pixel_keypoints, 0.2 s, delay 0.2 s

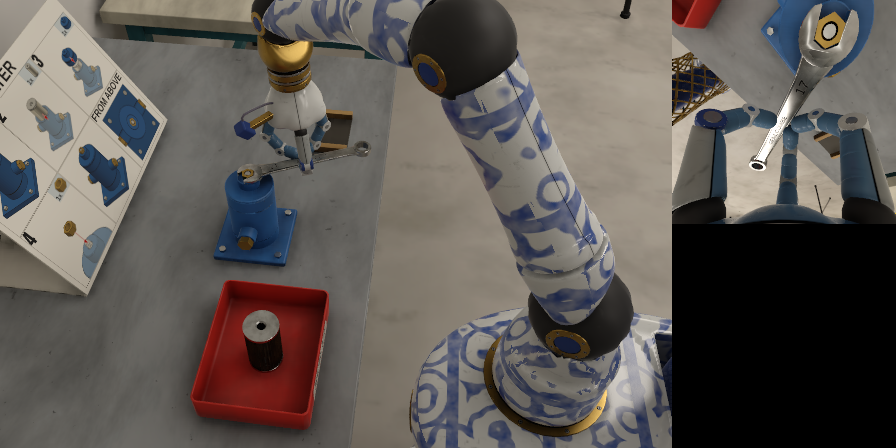R -51 -98 1027, 8 68 73, -21 -70 68, 14, tips 0 -17 132, 10 12 132, -5 12 134. Base. Camera 861, 0 -65 -76

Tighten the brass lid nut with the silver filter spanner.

R462336475468439479470426471t500502499i498493498m502490495 B500500500
